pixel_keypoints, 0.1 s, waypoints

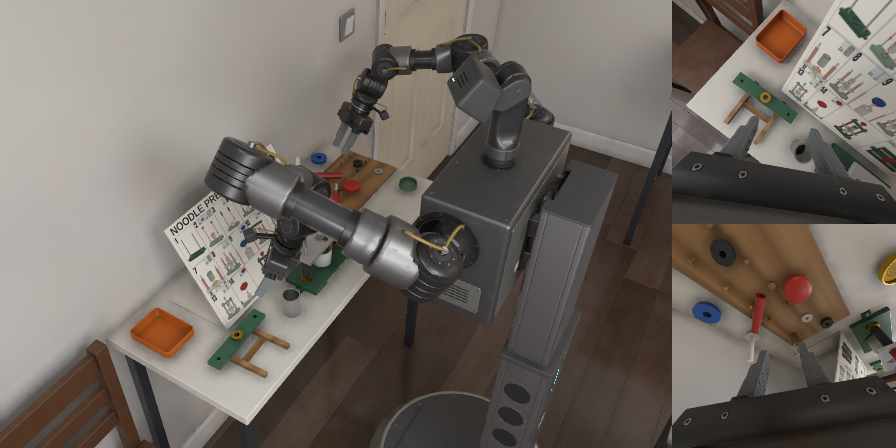R 16 -233 2046, -42 82 40, 49 57 -66, 40. L -167 129 1587, -43 65 63, 11 -65 75, 68. Base. Camera 1322, -1 -75 -66

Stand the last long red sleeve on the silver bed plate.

R527352520502386524504403522 L447533500 B500500501
